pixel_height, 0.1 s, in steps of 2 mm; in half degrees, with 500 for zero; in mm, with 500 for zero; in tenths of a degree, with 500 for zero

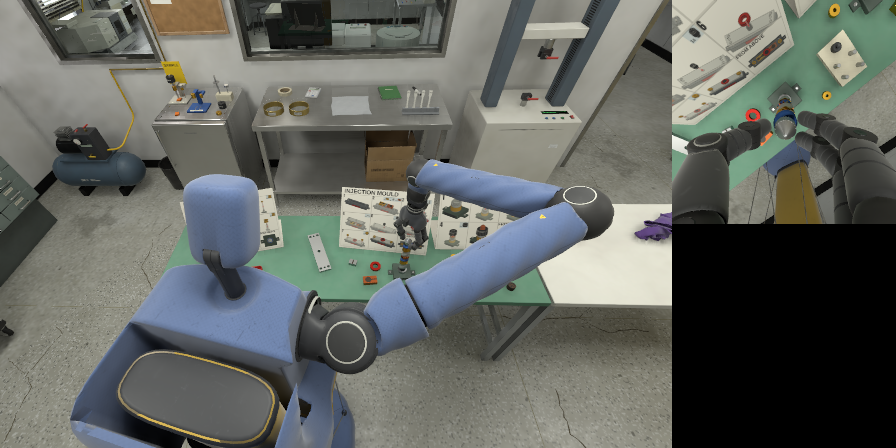R 259 993 797, 1 100 1, 67 0 -75, 33, tips 0 -28 177, 15 27 178, -15 26 178. Base. Camera 2012, -3 74 67, 100 3 0

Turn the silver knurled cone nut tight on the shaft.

R407239510499451499501t500500500i500500500m500500500 B500500500
